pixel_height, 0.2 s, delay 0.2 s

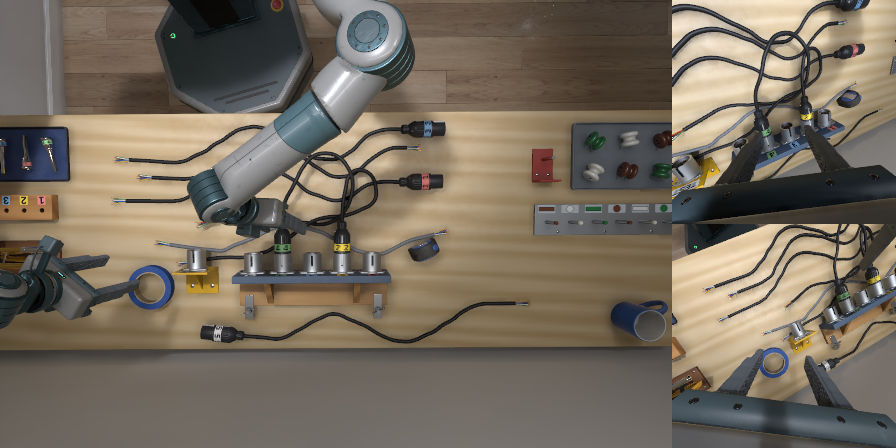R -452 887 -146, 21 98 -1, 80 -18 -57, 75. L -116 943 -55, 32 91 -25, 94 -34 -3, 75. Base. Camera 1132, 0 100 -5, 100 0 0

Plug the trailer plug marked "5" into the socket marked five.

R144296200502538491500 L290222201510496515500 B500500500
